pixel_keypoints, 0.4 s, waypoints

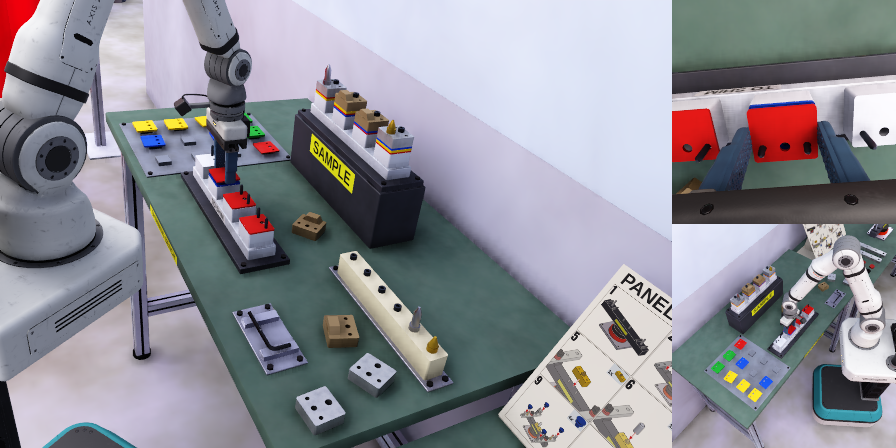R -229 -111 1262, -12 84 53, -47 -52 71, 55. Base. Camera 691, 13 -84 -53

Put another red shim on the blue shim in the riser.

R391342502396437498382407506 B500500500
